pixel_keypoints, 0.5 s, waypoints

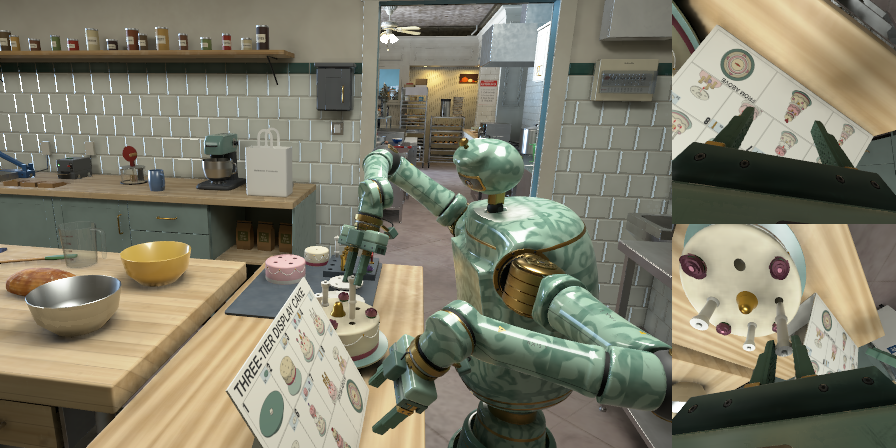R 40 130 1116, -26 96 -5, 76 17 -63, 22. L 73 307 808, -52 71 49, 1 57 -82, 80. Base. Camera 637, 1 -97 -26

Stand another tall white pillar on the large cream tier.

R529512501512583496519586508 L583707500 B500500500
